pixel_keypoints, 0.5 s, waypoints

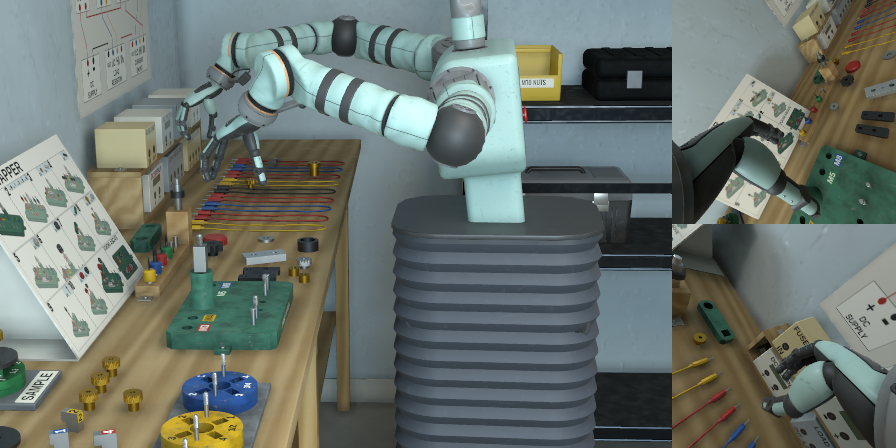R -298 -195 2428, 1 97 26, -98 7 -20, 34, tips 12 16 105, 20 63 105, 5 62 105. L -163 -76 1827, 1 97 26, 89 11 -45, 81, tips 13 10 103, 18 -89 104, 3 -90 105. Base. Camera 617, -1 -97 -26

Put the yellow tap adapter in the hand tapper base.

R360282499373364499351365500t500500500i500499500m500500500 L397321499426434499374426499t500500500 B471655510
